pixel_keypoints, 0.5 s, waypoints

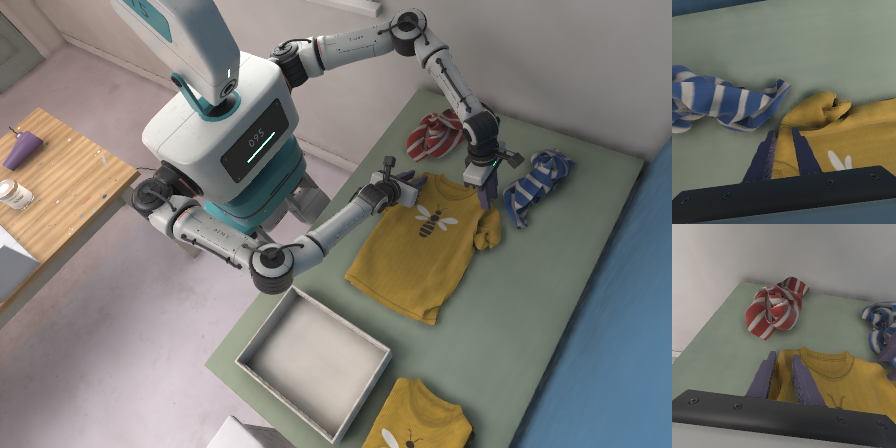R 237 -136 1158, 58 -30 76, 79 43 -44, 30. L 413 -65 1075, 36 57 74, -58 76 -30, 30. Base. Camera 1004, -20 -49 -85

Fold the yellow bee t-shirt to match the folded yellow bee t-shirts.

R556445475568425477584436477 L646408481 B500500500
